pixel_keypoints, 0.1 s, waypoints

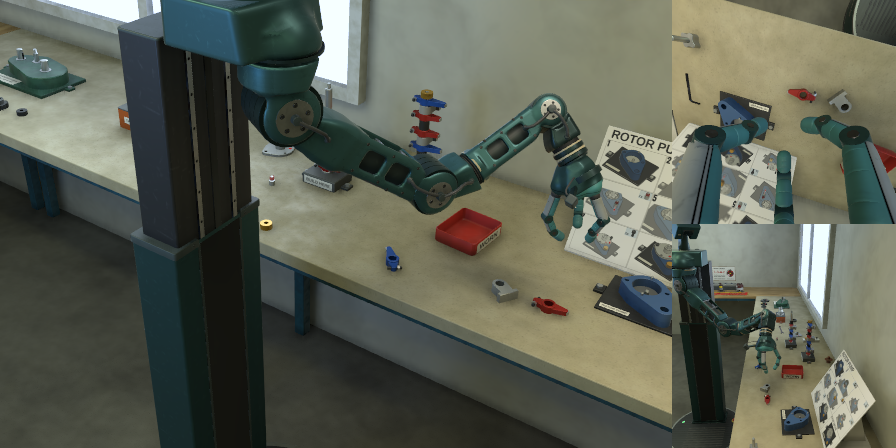R 467 12 1565, 14 84 52, -64 -33 70, 45, tips 0 -31 152, 27 16 152, -27 16 152. Base. Camera 1037, 2 -85 -53

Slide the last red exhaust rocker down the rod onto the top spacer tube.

R728513549735590558703583537t500500500i500500500m500500500 B501500500
